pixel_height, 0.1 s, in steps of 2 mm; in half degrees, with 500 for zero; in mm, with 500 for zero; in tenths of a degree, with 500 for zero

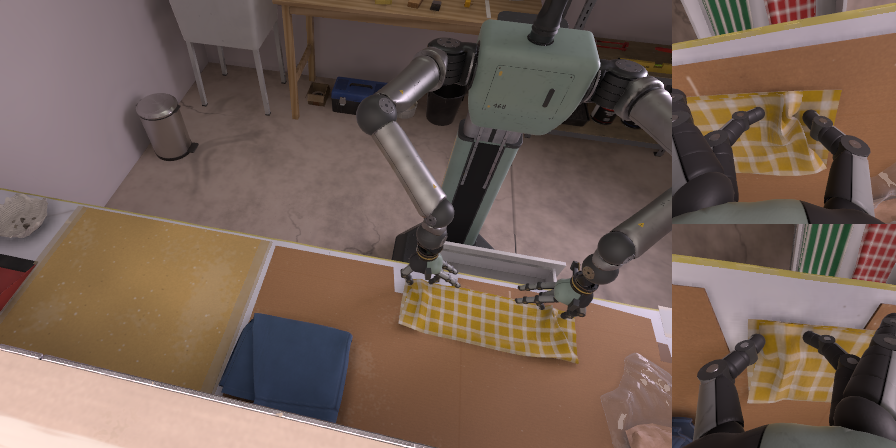R 262 1101 630, 5 100 -1, 100 -5 -2, 44, tips 0 -32 145, 23 103 129, 0 30 147, -23 102 129. L 629 1097 532, -5 100 1, 91 5 -42, 44, tips 0 32 145, 23 -102 130, 0 -30 146, -23 -102 129. Base. Camera 1979, 0 79 61, 100 -1 0

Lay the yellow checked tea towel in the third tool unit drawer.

R420280438500500500501t500500500i500500500m500501500r500500500 L553309441500500500501t500501501i500500500m500500500r500499499 B500500500
